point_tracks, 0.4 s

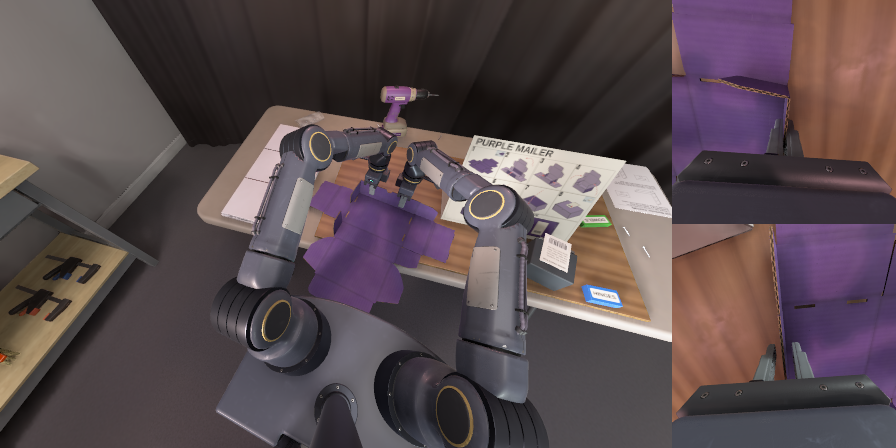R 250 -84 879, -2 55 83, -46 74 -50, 22. L 141 -129 910, -1 56 83, 45 -74 50, 2. Base. Camera 761, 0 -52 -85
0: (411.0, 177.5, 0.779)
1: (403.6, 196.6, 0.889)
2: (400.0, 204.4, 0.868)
10: (376.5, 166.1, 0.810)
11: (372.7, 187.7, 0.915)
12: (370.5, 191.5, 0.904)
base: (0.000, 0.000, 0.000)

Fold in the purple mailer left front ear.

0: (424.0, 168.6, 0.737)
1: (414.3, 190.2, 0.846)
2: (411.6, 196.5, 0.830)
10: (376.3, 167.0, 0.812)
11: (372.4, 188.5, 0.918)
12: (370.5, 191.9, 0.908)
